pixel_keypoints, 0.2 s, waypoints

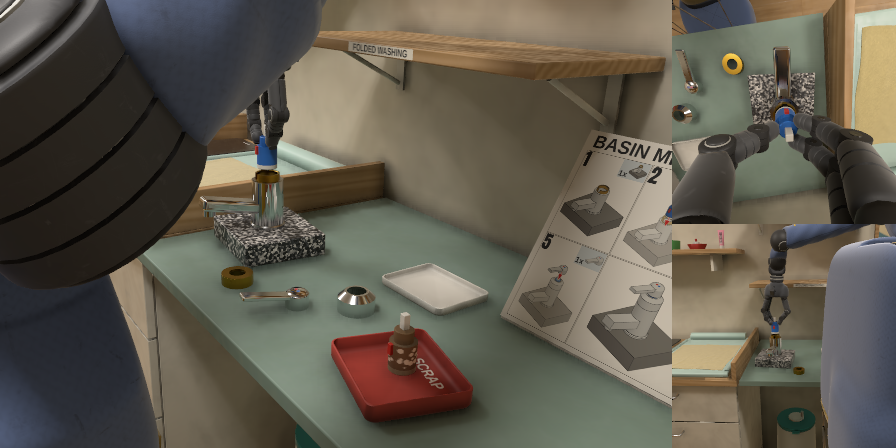R -115 -154 1106, -4 92 38, -37 -37 85, 13, tips 0 -17 176, 15 21 178, -15 16 178. Camera 439, 3 -94 -34

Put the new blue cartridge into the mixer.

R434286509435392513432387504t500508497i500492497m500495498
